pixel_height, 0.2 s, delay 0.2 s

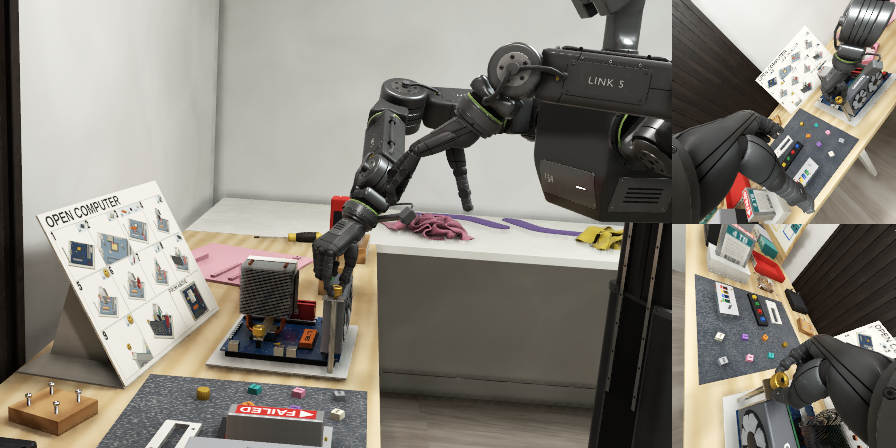R 22 355 1200, 0 100 0, -78 0 -62, 7, tips 8 26 105, 18 52 106, 6 38 59, -8 35 53, -18 34 47. L 139 163 998, 0 100 0, 95 0 -30, 81, tips 13 10 103, 18 -89 104, 3 -90 105, -11 -90 102, -24 -88 86. Base. Camera 513, 1 20 98, 100 -6 0

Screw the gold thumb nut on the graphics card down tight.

R335288158500500500493t508507496i496494497m500500500r500500499l500500500 L430199351500500500500 B500500500
